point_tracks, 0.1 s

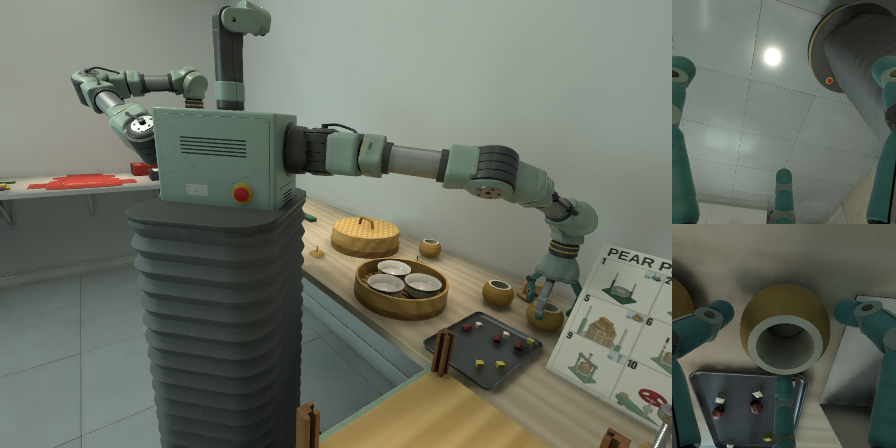R 543 216 835, -6 95 31, 20 31 -93, 90, tips 0 -53 146, 46 26 147, -45 26 146. L -495 -252 1162, -5 95 30, 99 9 -12, 142, tips 0 82 147, 71 -41 147, -71 -41 147. Base. Camera 490, 5 -95 -30
0: (557.9, 264.2, 0.798)
1: (529.4, 295.6, 0.886)
2: (563.6, 319.1, 0.784)
3: (0.000, -0.053, 0.146)
4: (0.046, 0.026, 0.147)
5: (-0.045, 0.026, 0.146)
10: (194.5, 117.5, 1.126)
11: (218.4, 154.2, 1.152)
12: (176.1, 151.1, 1.172)
13: (0.000, 0.082, 0.147)
14: (0.071, -0.041, 0.147)
15: (-0.071, -0.041, 0.147)
base: (0.000, 0.000, 0.000)

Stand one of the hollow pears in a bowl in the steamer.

0: (557.0, 267.5, 0.801)
1: (528.7, 298.4, 0.889)
2: (562.9, 322.3, 0.786)
4: (0.046, 0.027, 0.147)
10: (194.5, 117.4, 1.126)
11: (218.4, 154.1, 1.152)
12: (176.1, 151.0, 1.172)
